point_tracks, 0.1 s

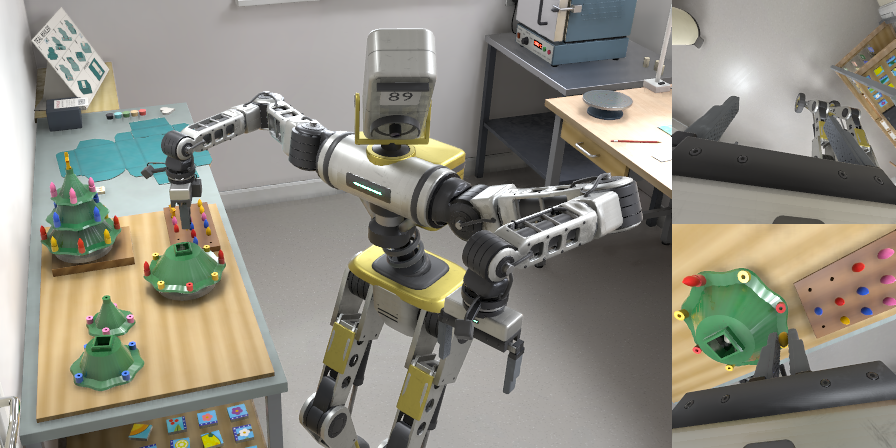R -371 -5 1971, 0 86 52, -5 -51 86, 12. L 221 225 1255, 0 86 51, -74 -34 58, 110. Base. Camera 1942, 0 -86 -51
0: (180.6, 178.1, 1.909)
1: (184.6, 224.4, 1.957)
2: (186.0, 217.7, 1.985)
10: (482.5, 304.6, 1.193)
11: (441.5, 348.0, 1.292)
12: (511.0, 385.0, 1.217)
base: (0.000, 0.000, 0.000)

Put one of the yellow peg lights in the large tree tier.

0: (188.3, 183.3, 1.869)
1: (192.3, 229.1, 1.923)
2: (193.4, 224.8, 1.940)
10: (482.6, 304.8, 1.194)
11: (441.5, 348.2, 1.293)
12: (511.0, 385.2, 1.218)
